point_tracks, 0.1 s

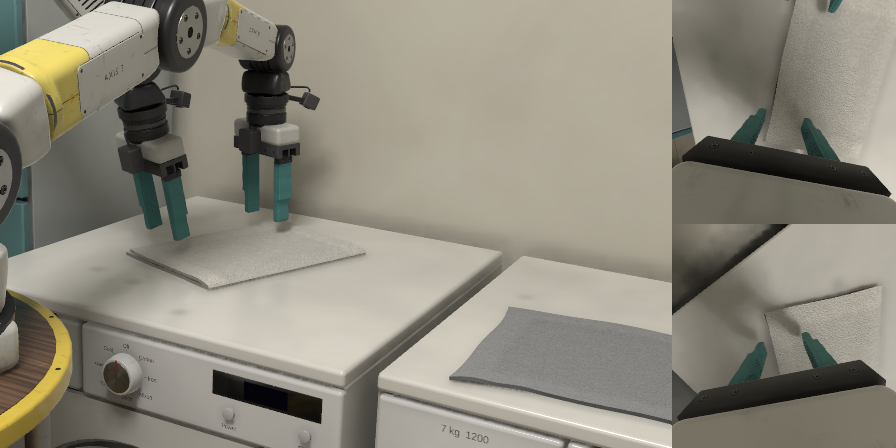R -114 -25 1630, -2 96 29, 69 22 -69, 62. L -254 1 1497, 12 90 41, 68 23 -70, 62. Camera 458, 5 -96 -27
0: (265.4, 135.6, 1.595)
1: (249.5, 202.8, 1.658)
2: (281.8, 213.3, 1.602)
10: (150.0, 149.1, 1.448)
11: (181.3, 230.2, 1.469)
12: (150.5, 217.8, 1.526)

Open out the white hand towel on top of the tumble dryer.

0: (266.6, 137.4, 1.596)
1: (250.5, 204.3, 1.659)
2: (282.8, 215.0, 1.603)
10: (149.2, 151.5, 1.448)
11: (180.1, 232.8, 1.469)
12: (149.3, 220.2, 1.526)
